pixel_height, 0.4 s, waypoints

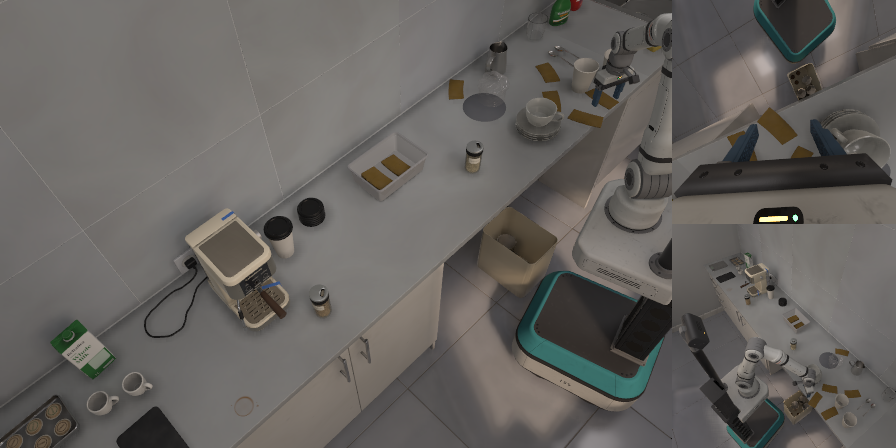R 786 1366 1487, 0 100 -1, -93 -1 -36, 74. Base. Camera 1534, -8 80 60, 99 11 0

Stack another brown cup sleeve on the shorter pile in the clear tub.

R606098172501500500499 B543501376
